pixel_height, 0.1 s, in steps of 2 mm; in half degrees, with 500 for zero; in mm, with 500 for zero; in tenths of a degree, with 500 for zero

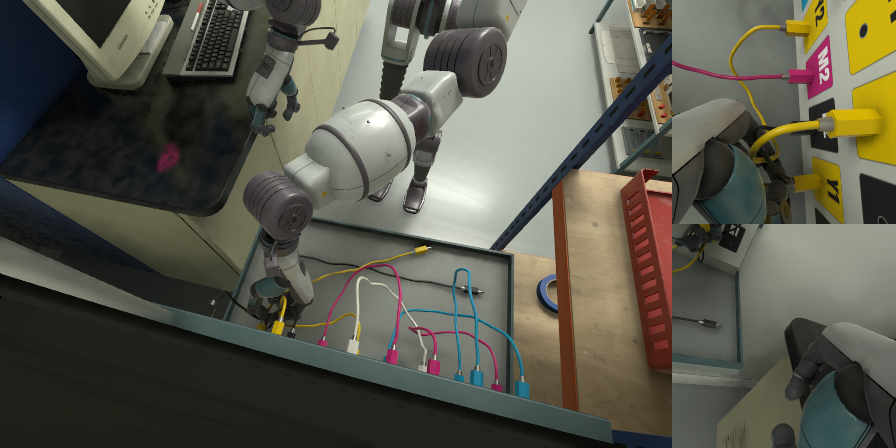R -178 573 573, -3 100 2, -69 -1 -72, 16, tips 24 33 133, 25 84 136, 9 55 93. L -190 630 136, -69 58 -43, -66 -74 7, 0, tips 22 -55 134, 27 -72 136, 9 -56 79. Base. Camera 1539, -7 88 46, 100 7 0

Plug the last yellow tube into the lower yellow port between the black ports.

R278125482500500500501t500500500i500501499m500500500 L258323455500500500500t507475482i505524484m500500499
